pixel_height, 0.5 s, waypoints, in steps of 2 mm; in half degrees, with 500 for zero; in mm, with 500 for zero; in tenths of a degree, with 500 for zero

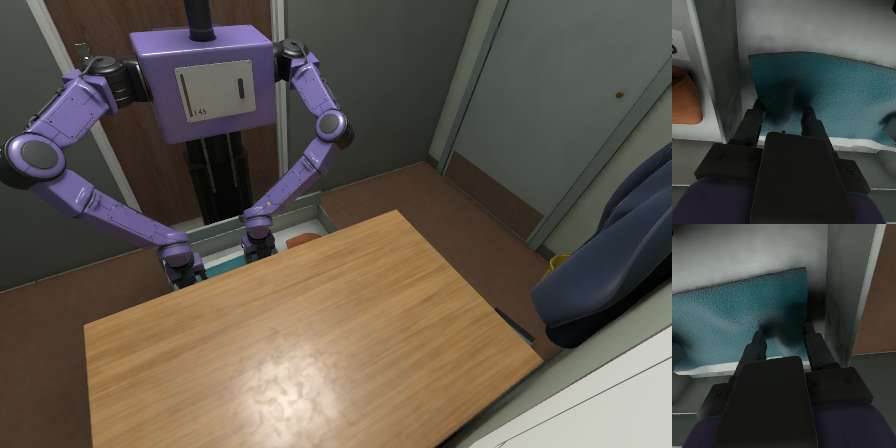R -370 903 590, 2 99 11, -87 7 -49, 55. L -191 903 694, -10 99 4, -86 -7 -50, 55. Base. Camera 1597, 6 71 70, 100 -8 0

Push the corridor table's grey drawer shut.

R178262411503500502500 L263233413503500502500 B500500500
